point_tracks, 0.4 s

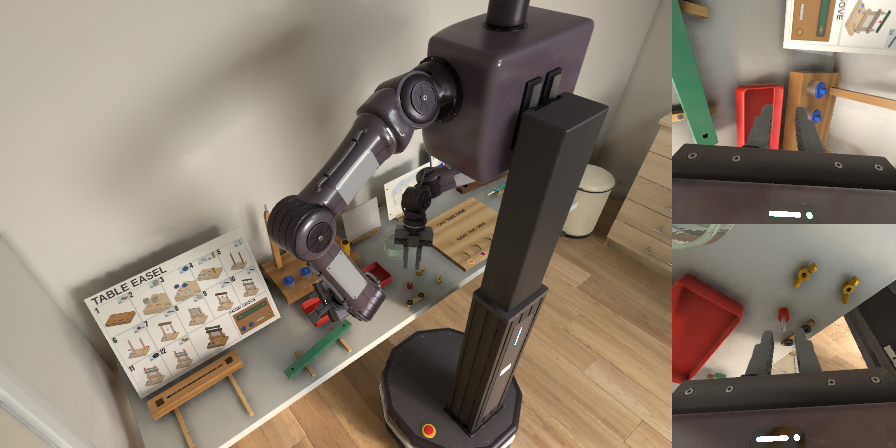R 230 123 1285, 0 93 37, 98 7 -17, 24. L -53 213 1160, -45 24 86, -46 -89 1, 25. Base. Camera 1797, -7 -75 -66
0: (413.2, 227.0, 1.241)
1: (403.2, 262.8, 1.289)
2: (417.8, 264.0, 1.282)
10: (335.4, 296.5, 1.057)
11: (312.1, 293.0, 1.161)
12: (319.7, 307.7, 1.160)
base: (0.000, 0.000, 0.000)

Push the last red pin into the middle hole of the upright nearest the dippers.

0: (412.8, 228.9, 1.243)
1: (403.0, 264.6, 1.291)
2: (417.5, 265.8, 1.283)
10: (335.5, 296.5, 1.057)
11: (312.2, 293.0, 1.160)
12: (319.7, 307.7, 1.160)
